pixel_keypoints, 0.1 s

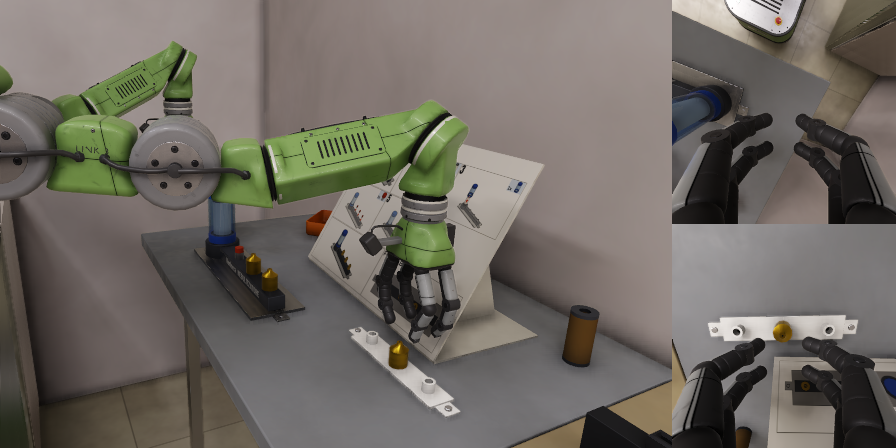R 106 133 759, -5 95 29, -48 -28 83, 41, tips 18 -28 147, 18 28 147, -18 29 147, -18 -29 147. L -342 -91 1213, -3 95 30, -76 -22 61, 25, tips 19 20 146, 18 -21 147, -18 -20 147, -18 20 146. Base. Camera 418, 4 -95 -30

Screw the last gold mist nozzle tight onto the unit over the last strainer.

R582520500588657498560627502t500500500i500500500r500500500 L343356500339435502353440498t500500500i500501500m500500500r500499500 B500500500
